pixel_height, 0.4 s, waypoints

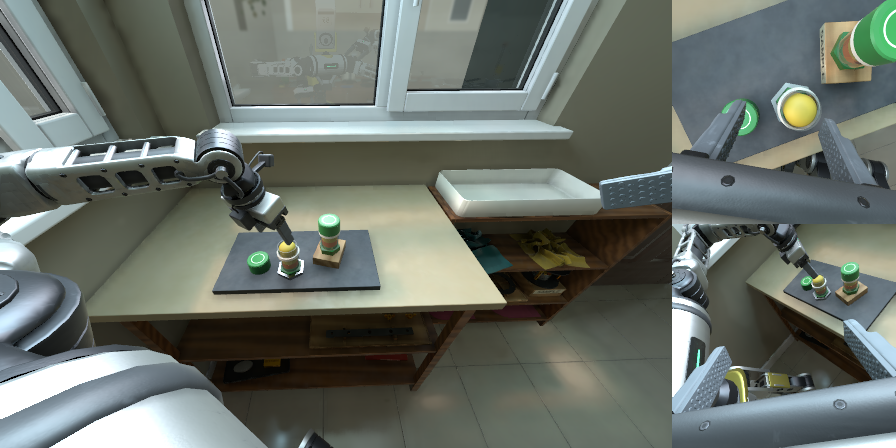R 170 71 89, -74 52 42, 58 19 79, 110. L -138 329 376, 15 95 28, 86 1 -51, 72. Camera 469, 0 63 78, 100 0 0

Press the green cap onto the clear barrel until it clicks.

R669221398 L255237118498535501500
